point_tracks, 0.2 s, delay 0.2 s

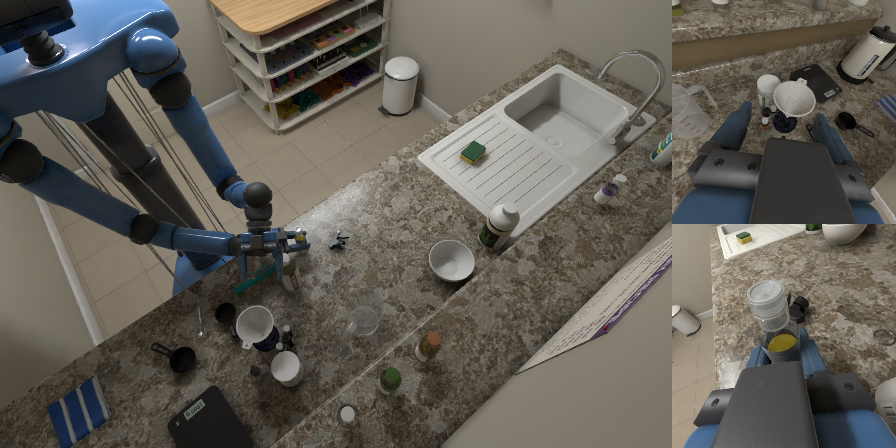R -111 58 1321, 88 -6 47, 33 80 -50, 41. L -203 144 1024, 5 100 -2, -100 5 1, 88. Base. Camera 1215, -4 -52 -86
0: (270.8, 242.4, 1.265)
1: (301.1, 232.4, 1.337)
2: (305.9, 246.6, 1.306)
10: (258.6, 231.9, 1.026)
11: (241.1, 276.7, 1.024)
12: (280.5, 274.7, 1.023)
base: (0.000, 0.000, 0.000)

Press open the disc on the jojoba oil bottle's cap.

0: (270.0, 241.0, 1.255)
1: (300.7, 231.6, 1.325)
2: (305.1, 244.5, 1.297)
10: (251.5, 234.7, 1.021)
11: (241.3, 279.1, 1.023)
12: (266.1, 278.1, 1.022)
